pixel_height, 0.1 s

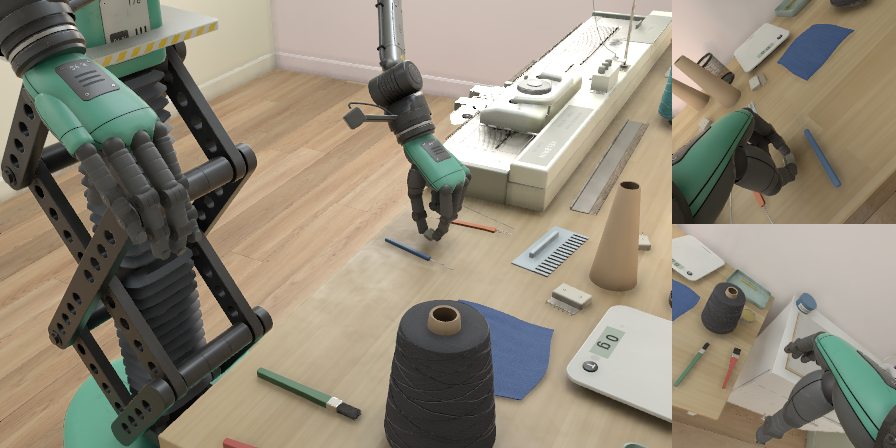R -178 298 548, 0 100 0, 79 0 -61, 96, tips 15 -12 123, 21 106 124, 4 106 125, -13 107 122, -28 104 102. L 122 563 951, -6 100 -5, -67 0 74, 4, tips 16 -34 123, 16 -60 124, 6 -45 64, -10 -43 58, -22 -41 52. Camera 586, -2 50 87, 100 4 0

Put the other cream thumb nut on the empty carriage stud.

R138211287 L430229022487500514496t501496499i500503499m500500501r499500500l500500500
